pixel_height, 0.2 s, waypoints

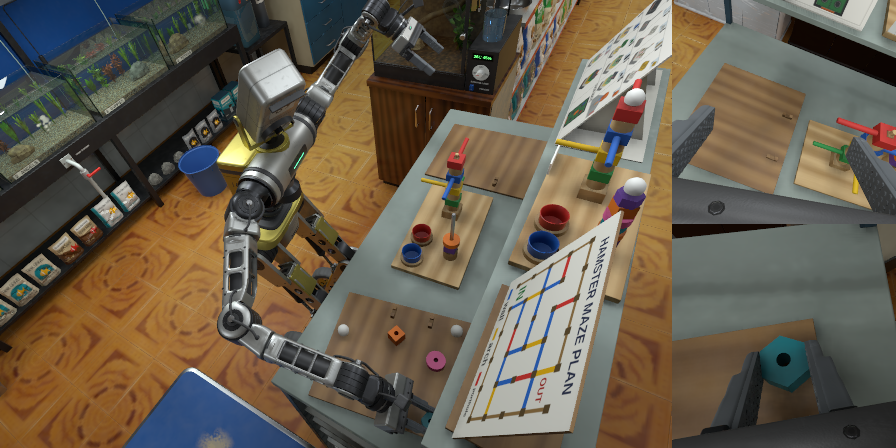R 52 976 249, 73 64 -23, -30 0 -95, 35. L 185 602 1093, 72 64 -27, -35 0 -94, 110. Base. Camera 1010, -12 75 65, 99 16 0

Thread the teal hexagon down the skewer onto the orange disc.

R430393083500490500490 L433058407500501500500 B500500500
